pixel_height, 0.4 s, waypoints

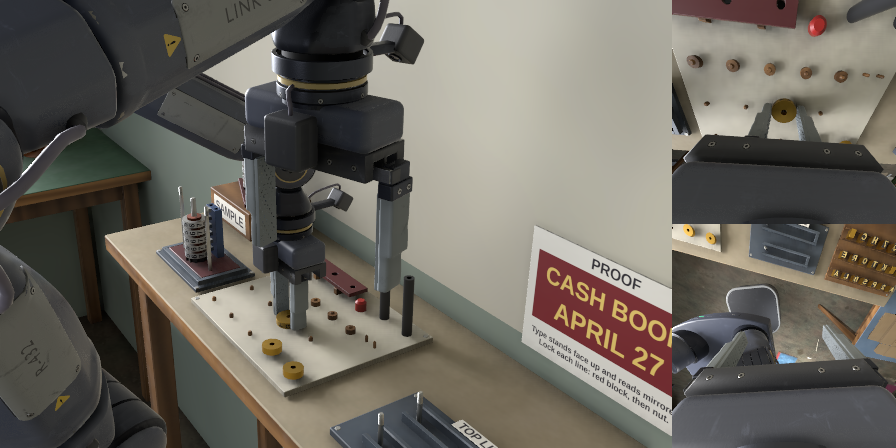R -9 268 555, 0 100 0, 78 0 -62, 110. L -61 553 949, 0 100 0, 55 0 -83, 35. Camera 567, 0 41 91, 100 0 0

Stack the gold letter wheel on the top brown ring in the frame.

R322249300500500500500 L278287043500500500466
